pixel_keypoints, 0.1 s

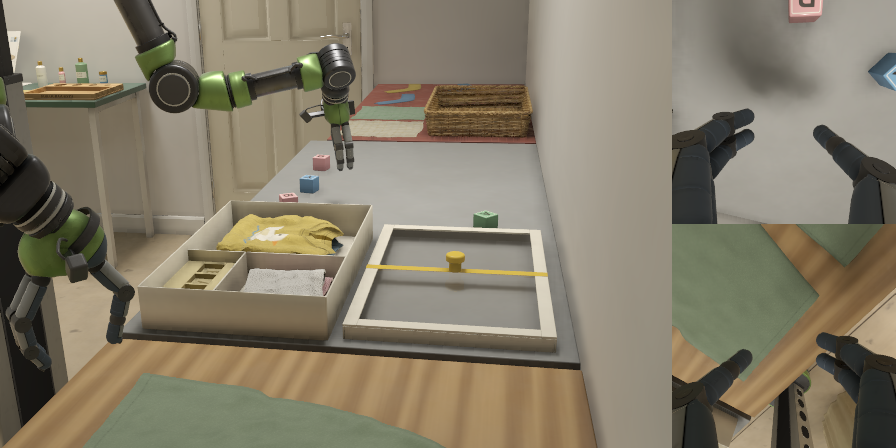R -289 131 873, 3 95 32, -83 20 -52, 65, tips 0 -41 145, 12 40 147, -12 40 147. L 14 -151 1815, 11 94 34, -17 -32 93, 60, tips 0 39 146, 12 -38 147, -12 -38 147. Base. Camera 560, -3 -95 -32

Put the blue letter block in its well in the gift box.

R228523500281657501202690499t500500500i500500500m500500500 L493322527496391524496402528t500499500i500500500m500500500
